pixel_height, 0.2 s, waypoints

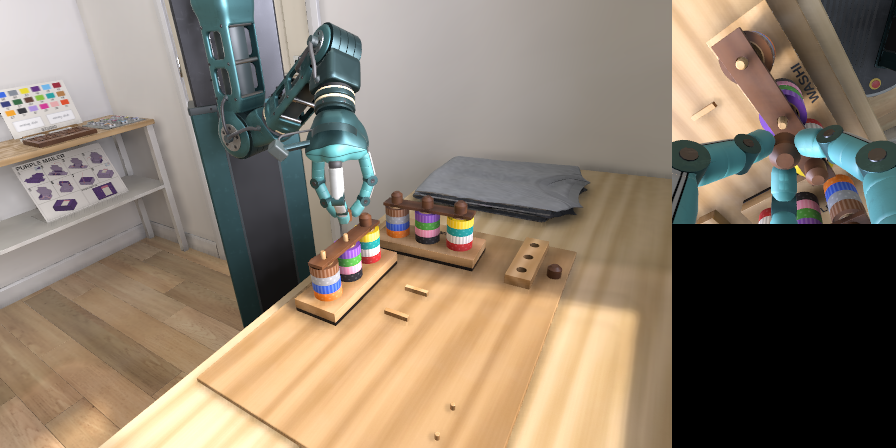R -13 283 606, 1 100 0, 13 -1 99, 17, tips 0 -16 152, 15 9 152, -14 8 152. Base. Camera 436, -4 45 89, 100 10 0

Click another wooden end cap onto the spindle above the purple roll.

R342211152499502501485t500505498i493496497m507496497 B500500500
